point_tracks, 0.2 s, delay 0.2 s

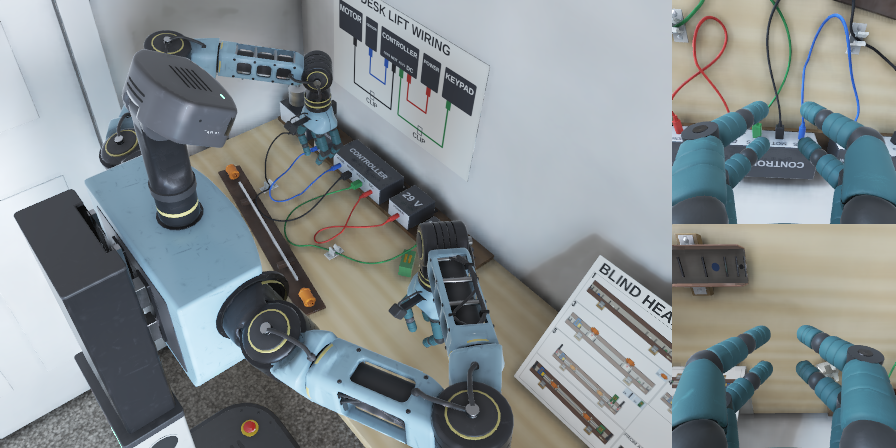R 161 182 1140, 0 69 72, -60 -58 55, 21, tips 19 -19 131, 19 19 131, -19 19 131, -19 -19 131. L -39 -170 1536, 0 69 72, -64 -55 53, 26, tips 19 21 131, 19 -21 131, -19 -21 131, -19 21 131. Base. Camera 1142, 0 -69 -72
0: (434.2, 284.0, 1.053)
1: (435.1, 334.7, 1.128)
2: (419.0, 319.0, 1.151)
3: (0.019, -0.019, 0.131)
4: (0.019, 0.019, 0.131)
5: (-0.019, 0.019, 0.131)
6: (-0.019, -0.019, 0.131)
10: (317.2, 109.2, 1.449)
11: (312.2, 145.9, 1.548)
12: (324.5, 155.6, 1.523)
13: (0.019, 0.021, 0.131)
14: (0.019, -0.021, 0.131)
15: (-0.019, -0.021, 0.131)
16: (-0.019, 0.021, 0.131)
base: (0.000, 0.000, 0.000)

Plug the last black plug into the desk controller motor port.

0: (438.0, 267.5, 1.098)
1: (439.3, 328.3, 1.157)
2: (422.3, 292.4, 1.212)
3: (0.019, -0.040, 0.131)
4: (0.019, 0.040, 0.131)
5: (-0.019, 0.040, 0.131)
6: (-0.019, -0.040, 0.131)
10: (296.7, 105.2, 1.441)
11: (291.3, 140.9, 1.544)
12: (306.8, 153.6, 1.512)
13: (0.019, 0.028, 0.131)
14: (0.019, -0.028, 0.131)
15: (-0.019, -0.029, 0.131)
16: (-0.019, 0.028, 0.131)
